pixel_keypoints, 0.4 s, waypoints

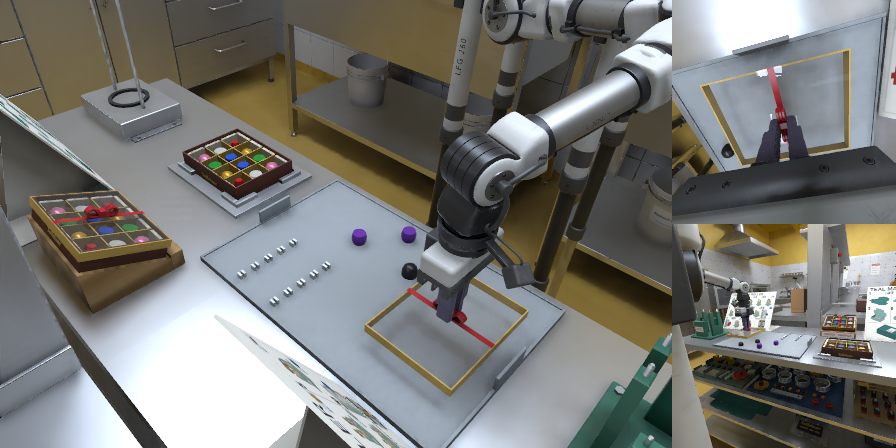R 153 113 712, -1 77 64, -71 45 -55, 11. Camera 604, 1 -77 -63

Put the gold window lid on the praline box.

R588443524586544516571554525
